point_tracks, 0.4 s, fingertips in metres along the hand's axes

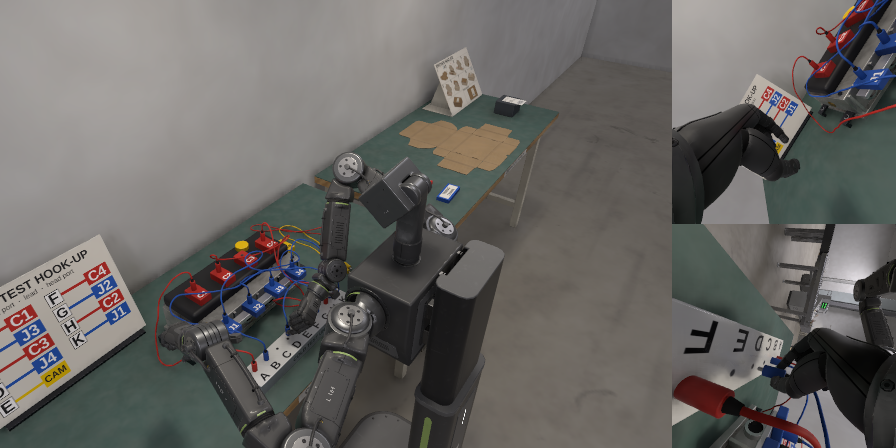R -131 291 1409, -80 55 25, 14 57 -81, 3, tips 13 28 104, 14 50 105, 6 38 52, -8 36 47, -18 35 42. L -353 290 1148, -32 73 61, 57 66 -49, 15, tips 12 -20 104, 13 -58 105, 5 -36 62, -8 -34 56, -18 -33 50. Base. Camera 1137, 1 -82 -58
0: (322.4, 305.3, 1.379)
1: (288.1, 324.1, 1.418)
2: (288.6, 330.1, 1.399)
3 thumb: (0.013, 0.028, 0.104)
4 index: (0.014, 0.050, 0.105)
5 middle: (0.006, 0.038, 0.052)
6 ring: (-0.008, 0.036, 0.047)
7 little: (-0.018, 0.035, 0.042)
10: (187.5, 317.9, 1.075)
11: (183.6, 356.2, 1.140)
12: (177.1, 344.2, 1.157)
13 thumb: (0.012, -0.020, 0.104)
14 index: (0.013, -0.058, 0.105)
15 middle: (0.005, -0.036, 0.062)
16 ring: (-0.008, -0.034, 0.056)
17 little: (-0.018, -0.033, 0.050)
base: (0.000, 0.000, 0.000)

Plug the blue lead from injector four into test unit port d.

0: (322.8, 308.2, 1.385)
1: (288.2, 326.5, 1.423)
2: (288.7, 331.8, 1.407)
3 thumb: (0.014, 0.037, 0.101)
4 index: (0.015, 0.041, 0.102)
5 middle: (0.006, 0.037, 0.053)
7 little: (-0.018, 0.034, 0.043)
10: (187.5, 317.9, 1.075)
11: (183.6, 356.1, 1.140)
12: (177.1, 344.1, 1.157)
16 ring: (-0.008, -0.034, 0.055)
17 little: (-0.017, -0.033, 0.049)
